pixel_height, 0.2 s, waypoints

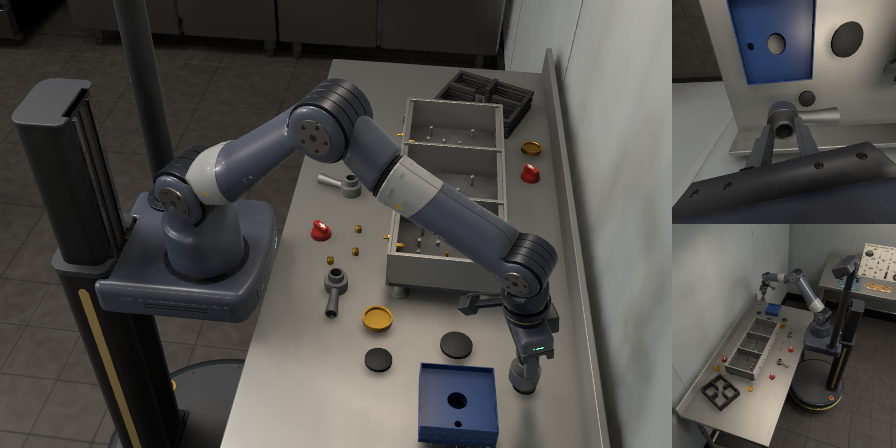R 297 940 710, 18 98 2, -12 0 99, 30. Base. Camera 1095, 0 67 74, 100 0 0

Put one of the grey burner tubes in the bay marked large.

R518328182501478500470 B500500500
